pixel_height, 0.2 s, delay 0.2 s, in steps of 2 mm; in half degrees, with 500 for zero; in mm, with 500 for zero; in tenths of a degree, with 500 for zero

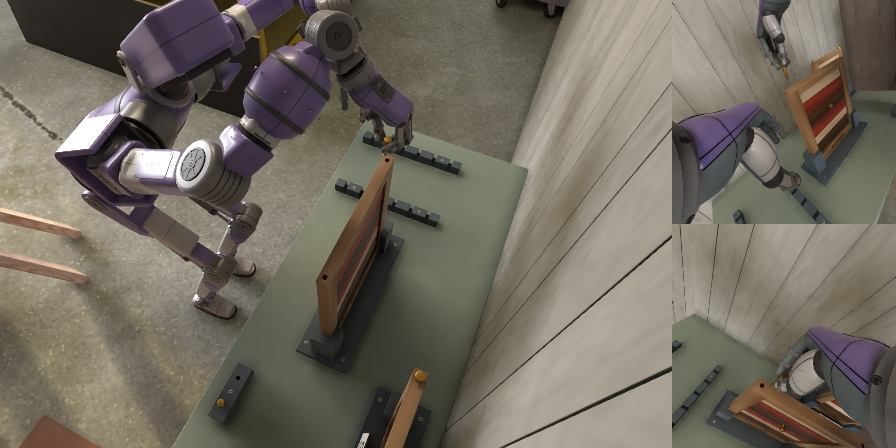R 91 657 600, 0 100 0, 91 0 -42, 6, tips 15 38 124, 22 57 125, 3 60 125, -12 54 122. L 38 774 788, -1 92 -39, -58 31 76, 58, tips 15 -10 124, 21 -84 126, 4 -84 126, -13 -84 122. Base. Camera 1818, 0 85 53, 100 0 0

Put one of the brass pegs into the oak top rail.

R389138574500500499494t501520492i498488495m501491496 L354109522500500500501t500500500i500501500m500501500r500499500
